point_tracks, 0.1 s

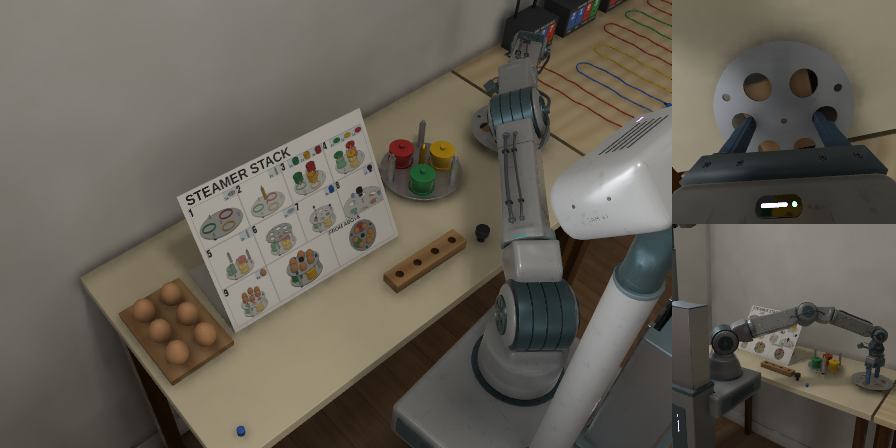R 435 -248 1759, 1 66 75, -51 -65 57, 85. Base. Camera 1187, 0 -66 -75
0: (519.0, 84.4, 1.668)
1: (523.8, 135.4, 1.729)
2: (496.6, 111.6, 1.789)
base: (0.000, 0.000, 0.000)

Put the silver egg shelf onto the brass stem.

0: (518.9, 85.3, 1.670)
1: (522.4, 135.0, 1.733)
2: (497.9, 113.6, 1.787)
